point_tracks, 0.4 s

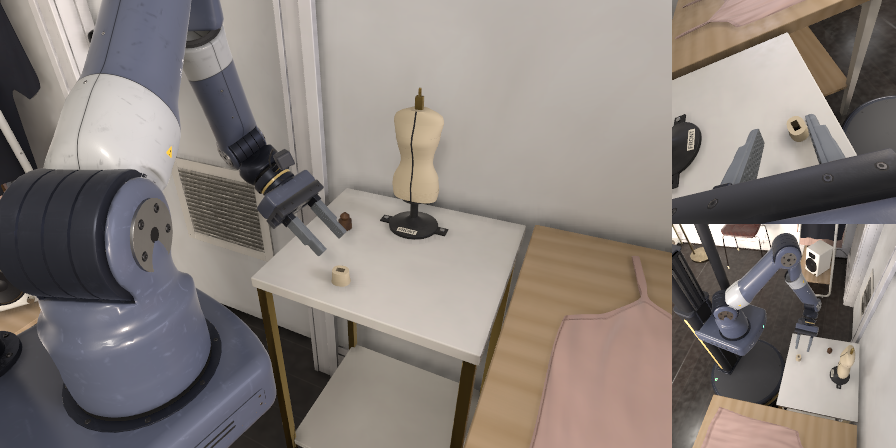R -13 25 771, 68 73 -6, -57 47 -68, 50. Base. Camera 507, -5 -84 -54
0: (280.5, 187.1, 0.778)
1: (338.9, 228.1, 0.794)
2: (315.4, 248.2, 0.747)
base: (0.000, 0.000, 0.000)

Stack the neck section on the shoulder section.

0: (278.6, 194.3, 0.774)
1: (336.7, 236.2, 0.790)
2: (312.5, 256.5, 0.743)
